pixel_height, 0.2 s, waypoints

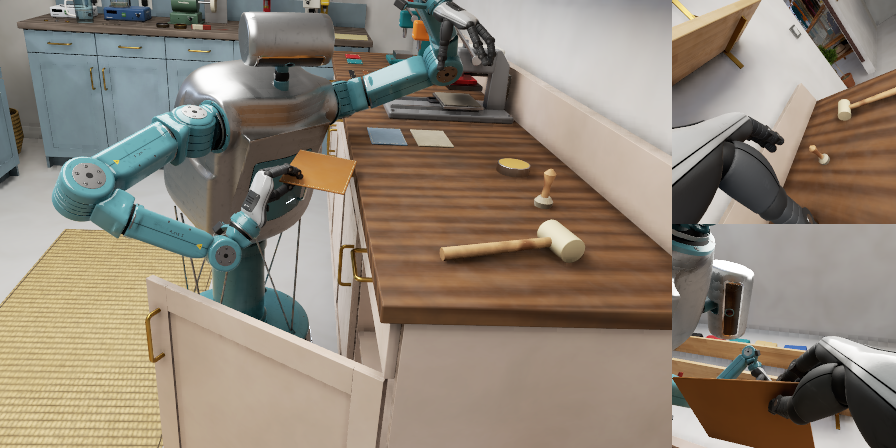R -64 448 1126, 72 -5 69, 1 -100 -8, 0, tips 14 40 124, 21 53 125, 4 53 125. L 298 219 1300, 19 97 -17, -71 26 65, 96, tips 15 12 123, 21 -106 124, 4 -106 125. Camera 965, 3 44 90, 100 -6 0

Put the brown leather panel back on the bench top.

R317171528497490496500t503532484i498480490m501486492 L462062745
